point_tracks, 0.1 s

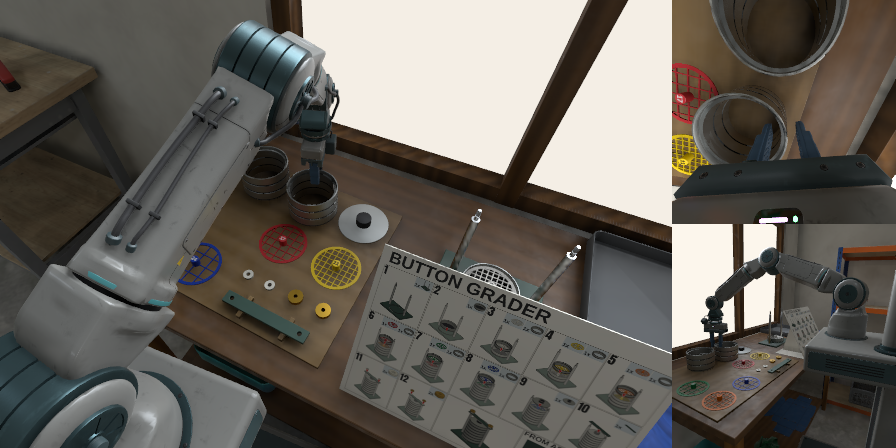R -47 -123 963, -2 63 78, 14 -77 62, 33. Base. Camera 753, 2 -62 -78
0: (314.5, 132.6, 0.870)
1: (313.7, 180.0, 0.947)
2: (317.4, 164.9, 0.980)
base: (0.000, 0.000, 0.000)

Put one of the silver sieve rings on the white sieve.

0: (314.5, 132.7, 0.870)
1: (313.7, 180.0, 0.947)
2: (317.4, 165.0, 0.980)
